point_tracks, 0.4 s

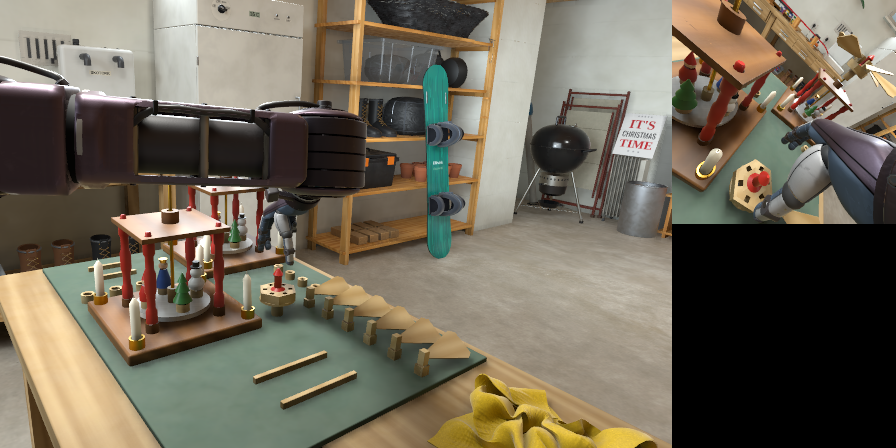R -106 49 898, -6 96 26, -59 -25 77, 77, tips 13 -5 104, 20 84 106, 5 84 105, -8 33 55, -18 33 50. Base. Camera 422, 6 -96 -26
0: (277.8, 184.7, 0.866)
1: (289.7, 258.7, 0.861)
2: (262.8, 243.1, 0.935)
3: (0.013, -0.005, 0.104)
4: (0.020, 0.084, 0.106)
5: (0.005, 0.084, 0.105)
6: (-0.008, 0.033, 0.055)
7: (-0.018, 0.033, 0.050)
base: (0.000, 0.000, 0.000)

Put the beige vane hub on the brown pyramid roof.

0: (278.7, 201.0, 0.874)
1: (292.6, 274.1, 0.871)
2: (262.9, 258.1, 0.941)
4: (0.020, 0.083, 0.106)
6: (-0.009, 0.033, 0.055)
7: (-0.018, 0.033, 0.049)
